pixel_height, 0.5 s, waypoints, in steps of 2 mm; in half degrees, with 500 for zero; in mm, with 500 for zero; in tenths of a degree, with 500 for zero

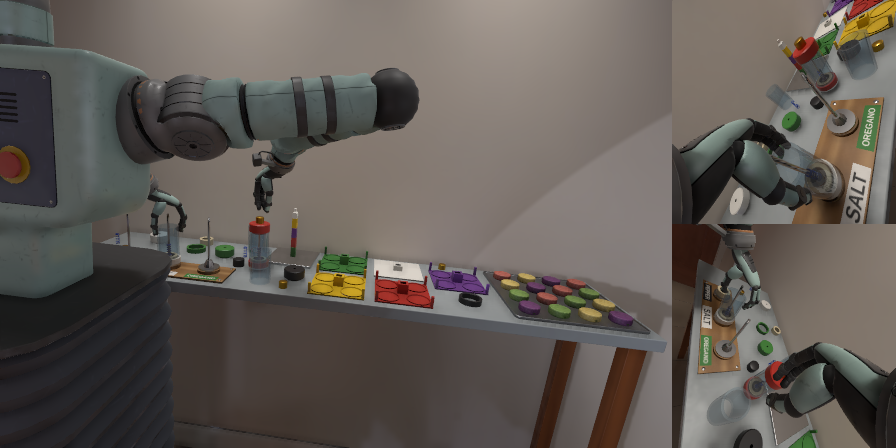R -162 198 913, 0 100 0, -55 0 83, 16, tips 12 25 104, 20 54 105, 5 54 105. L -415 285 951, -1 100 1, -59 0 -81, 52, tips 12 -3 104, 20 -68 105, 5 -68 105. Base. Camera 1244, 2 24 97, 100 -8 0

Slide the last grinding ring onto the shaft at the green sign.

R263206523500500500499t500501500i500499500m500501500 L168228479500500500513t501504500i500490500m500490500 B500500500
